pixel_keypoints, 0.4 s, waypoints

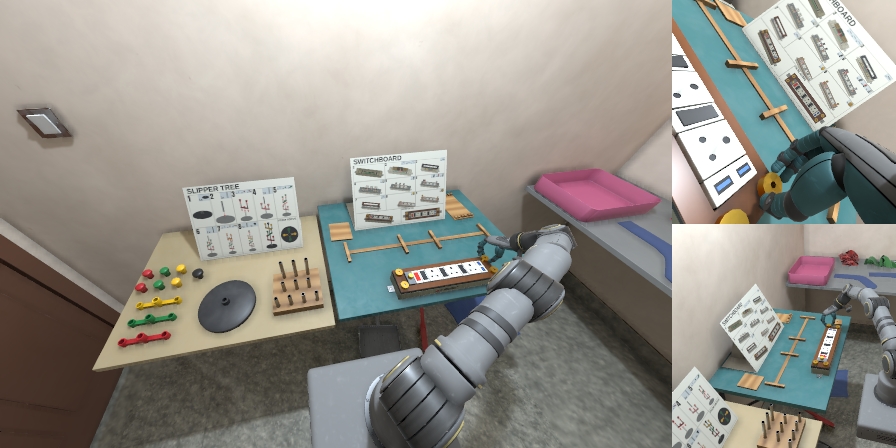R 523 112 783, 1 72 69, -40 -63 67, 21, tips 12 21 105, 20 55 105, 5 55 106. Base. Head -10 44. Camera 695, 0 -72 -69

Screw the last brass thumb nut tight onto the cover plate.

R665512500651552508645544493t500509498i499495499m500495498 B500500500
